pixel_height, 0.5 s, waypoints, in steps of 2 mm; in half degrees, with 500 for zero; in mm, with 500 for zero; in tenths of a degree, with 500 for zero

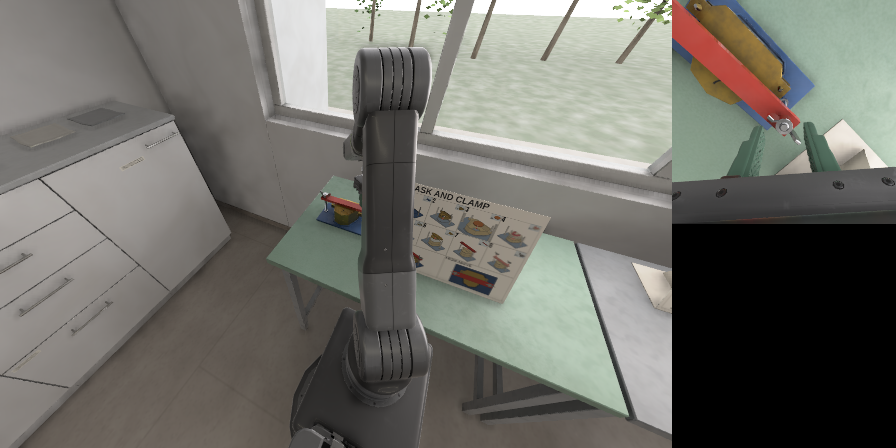R 122 576 656, 0 100 1, 91 -1 42, 40. Base. Camera 1564, 0 73 68, 100 0 0

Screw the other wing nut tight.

R370193537542500504522 B500500500
